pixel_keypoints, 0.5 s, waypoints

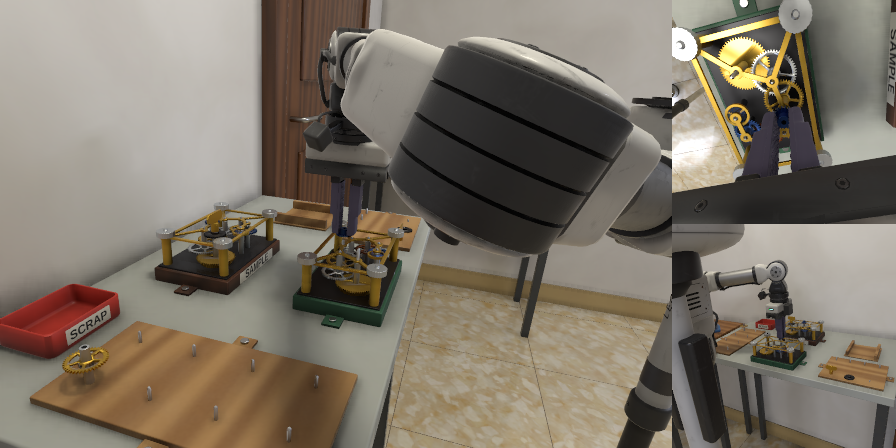R 13 1 602, -6 94 33, -96 -15 25, 11. Base. Camera 294, 6 -94 -33

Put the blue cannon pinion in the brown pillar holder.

R560359758560459746545456741 B500500500
